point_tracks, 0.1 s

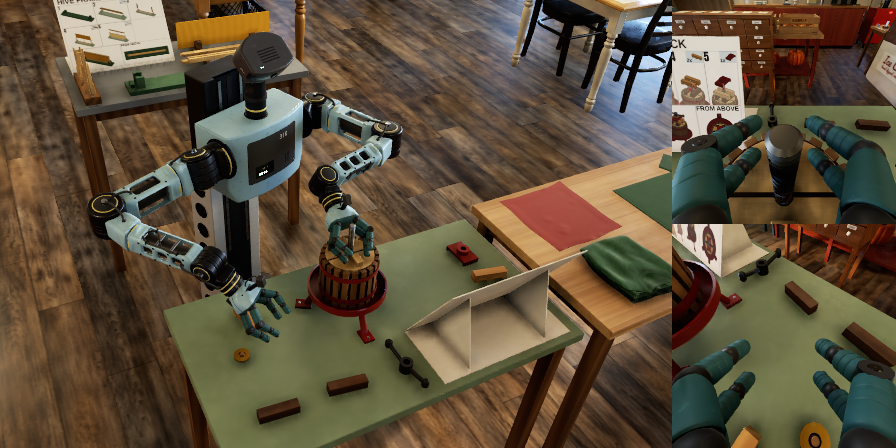R -149 245 1579, 69 67 26, -29 59 -75, 62, tips 19 -40 132, 19 38 132, -19 38 131, -19 -38 131. L 54 71 1627, 39 84 -37, -89 25 -38, 41, tips 19 29 131, 19 -28 131, -19 -31 131, -19 32 131. Base. Camera 2046, 5 -78 -62
0: (238.7, 290.8, 1.548)
1: (280.2, 310.8, 1.610)
2: (268.2, 334.2, 1.548)
3: (0.019, -0.040, 0.132)
4: (0.019, 0.038, 0.132)
5: (-0.019, 0.038, 0.131)
6: (-0.019, -0.038, 0.131)
10: (337.5, 211.6, 1.672)
11: (345.6, 254.2, 1.616)
12: (366.6, 247.9, 1.639)
13: (0.019, 0.029, 0.131)
14: (0.019, -0.028, 0.131)
15: (-0.019, -0.031, 0.131)
16: (-0.019, 0.032, 0.131)
base: (0.000, 0.000, 0.000)

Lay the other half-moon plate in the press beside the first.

0: (256.6, 293.9, 1.546)
1: (301.5, 312.9, 1.614)
2: (274.4, 348.4, 1.521)
3: (0.019, -0.068, 0.130)
4: (0.019, 0.069, 0.129)
5: (-0.019, 0.069, 0.129)
6: (-0.019, -0.069, 0.129)
10: (339.0, 196.4, 1.642)
11: (347.5, 239.2, 1.586)
12: (368.6, 233.1, 1.609)
13: (0.019, 0.027, 0.131)
15: (-0.019, -0.029, 0.131)
16: (-0.019, 0.029, 0.131)
